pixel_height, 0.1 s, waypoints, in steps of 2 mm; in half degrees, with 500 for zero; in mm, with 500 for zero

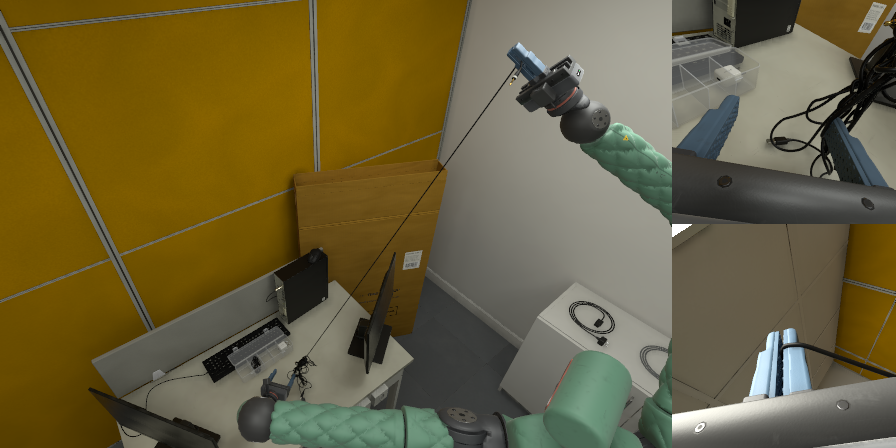R 360 202 796, -77 -59 25, -39 74 55, 2. L -221 1575 881, 28 28 92, 96 -3 -28, 79. Camera 1702, 0 63 78, 100 -1 0

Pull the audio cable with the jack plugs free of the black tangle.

R525046756502501500498 L282374060498498504498
